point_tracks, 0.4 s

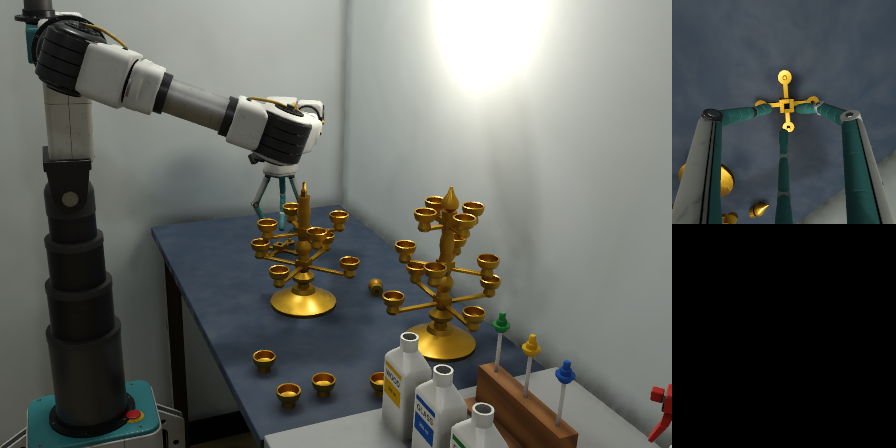R -136 15 1820, -2 94 35, 88 -15 46, 43, tips 0 -28 200, 24 14 200, -24 14 200. Base. Camera 719, 2 -94 -35
0: (279.5, 182.7, 1.778)
1: (267.9, 231.2, 1.806)
2: (291.1, 227.3, 1.834)
3: (0.000, -0.028, 0.200)
4: (0.024, 0.014, 0.200)
5: (-0.024, 0.014, 0.200)
base: (0.000, 0.000, 0.000)

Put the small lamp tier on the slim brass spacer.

0: (278.8, 188.1, 1.791)
1: (267.9, 236.4, 1.818)
2: (289.9, 231.8, 1.850)
3: (0.000, -0.027, 0.200)
